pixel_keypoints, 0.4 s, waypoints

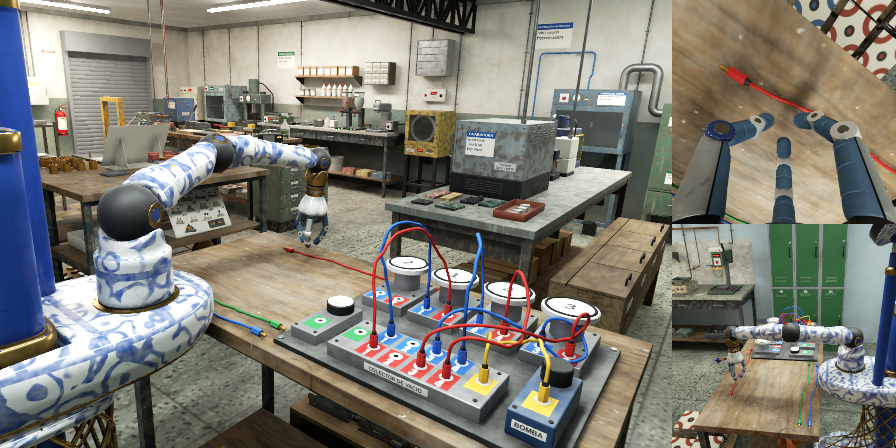R -82 51 1484, -13 94 32, 80 29 -53, 28, tips 0 -22 146, 19 11 146, -19 11 147. Base. Camera 1363, 3 -96 -26

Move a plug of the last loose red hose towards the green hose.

R477472511466522514479531511t500499501i500500500m500500500 B500500500
